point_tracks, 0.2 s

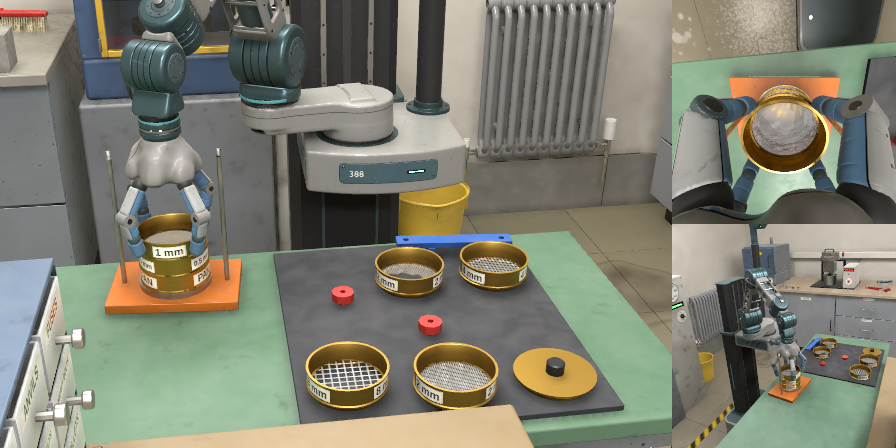R -253 13 1326, 0 90 44, 74 29 -60, 101, tips 0 -60 157, 61 0 157, 0 60 158, -59 0 158. Base. Camera 707, 0 -89 -45
0: (162.3, 158.9, 1.273)
1: (145.3, 220.2, 1.362)
2: (195.3, 244.0, 1.290)
3: (0.000, -0.060, 0.157)
4: (0.061, 0.000, 0.157)
5: (0.000, 0.060, 0.158)
6: (-0.059, 0.000, 0.158)
base: (0.000, 0.000, 0.000)

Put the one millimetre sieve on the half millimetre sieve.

0: (162.2, 158.3, 1.272)
1: (144.6, 219.3, 1.363)
2: (195.7, 243.7, 1.289)
3: (0.000, -0.062, 0.157)
4: (0.063, 0.000, 0.157)
5: (0.000, 0.063, 0.158)
6: (-0.062, 0.000, 0.158)
base: (0.000, 0.000, -0.001)
